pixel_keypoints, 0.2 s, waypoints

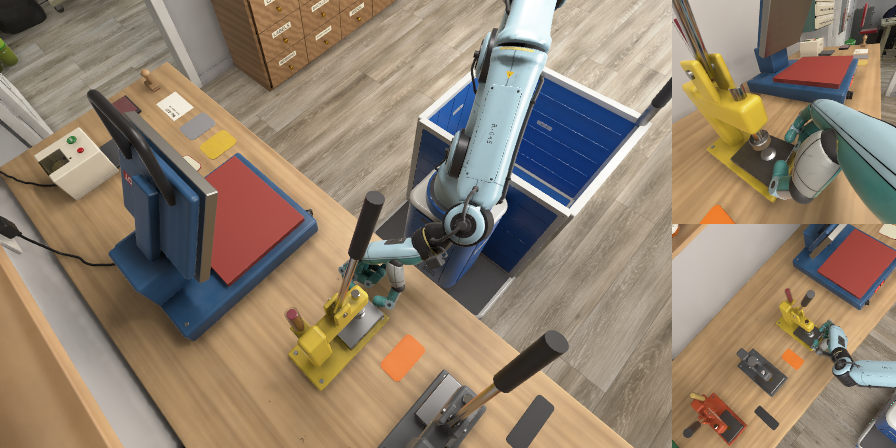R 58 155 812, -28 88 39, -87 -41 29, 20, tips 20 30 128, 20 82 129, 7 52 88, -12 48 82, -26 46 71. Camera 1691, -7 -47 -88

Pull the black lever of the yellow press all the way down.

R554504500543589493526577493t500499500i500500500m500500500r500500497l500500500
